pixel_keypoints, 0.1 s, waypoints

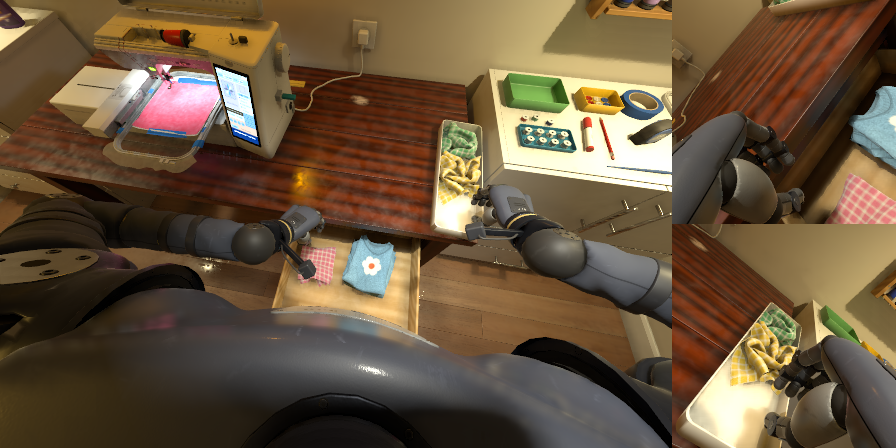R 337 -33 550, 5 14 99, 18 -97 13, 24, tips 15 27 125, 21 66 125, 4 66 125, -12 67 122, -27 69 109. L -62 27 614, 6 33 94, -57 78 -24, 24, tips 15 -27 125, 21 -67 126, 4 -66 126, -12 -66 122, -28 -69 109. Base. Camera 802, 0 -42 -91

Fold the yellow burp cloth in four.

R674458499638493499640461500t500499500i500500500m500501500 L463448460467491468481470467t500501499m500499500r500500500l500500501 B501500500
